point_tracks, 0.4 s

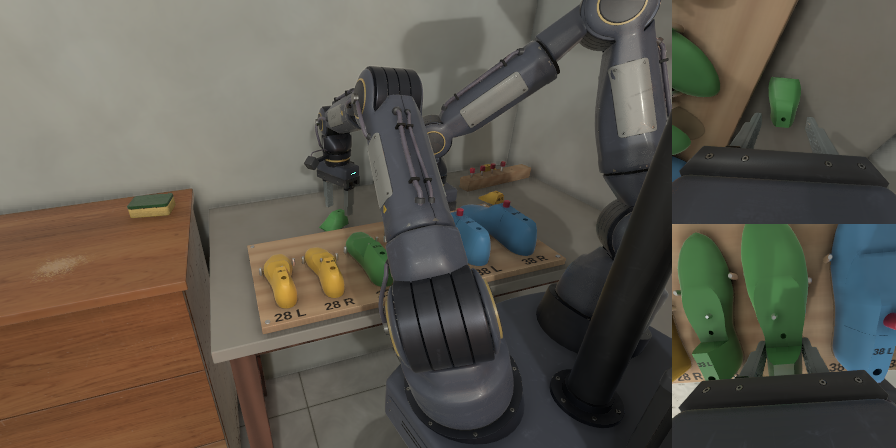R 182 36 812, 3 87 48, 96 -16 24, 48. L 7 -47 1005, 3 87 49, -67 -34 66, 63. Base. Camera 499, -3 -87 -49
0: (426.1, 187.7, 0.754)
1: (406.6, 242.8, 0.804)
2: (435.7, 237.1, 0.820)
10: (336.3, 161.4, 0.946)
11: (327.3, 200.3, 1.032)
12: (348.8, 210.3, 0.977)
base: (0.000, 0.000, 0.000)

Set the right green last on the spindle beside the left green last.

0: (426.2, 188.6, 0.755)
1: (408.7, 243.0, 0.807)
2: (433.6, 238.2, 0.821)
10: (336.3, 172.1, 0.959)
11: (327.5, 209.6, 1.045)
12: (348.7, 220.0, 0.990)
